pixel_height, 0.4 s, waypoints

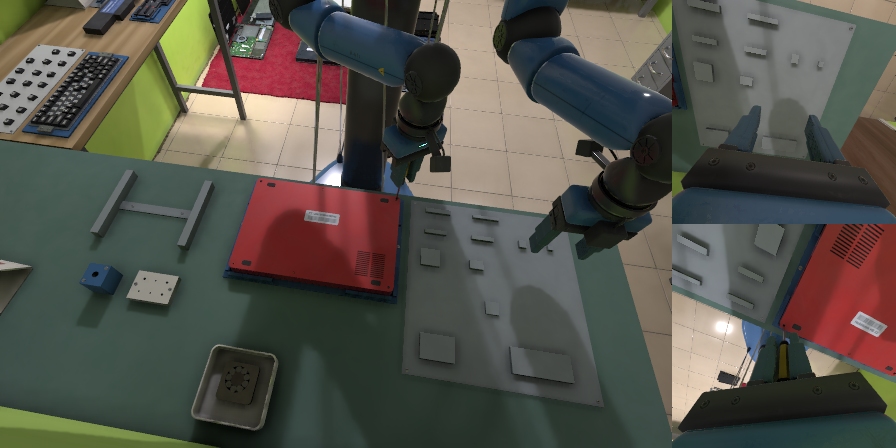R 137 529 427, 0 100 0, -89 0 -45, 18. L 368 497 262, 0 100 0, 99 -1 -16, 63. Base. Camera 633, 1 86 52, 100 -2 0

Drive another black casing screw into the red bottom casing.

R402174107500500500483 L559245136 B500500500
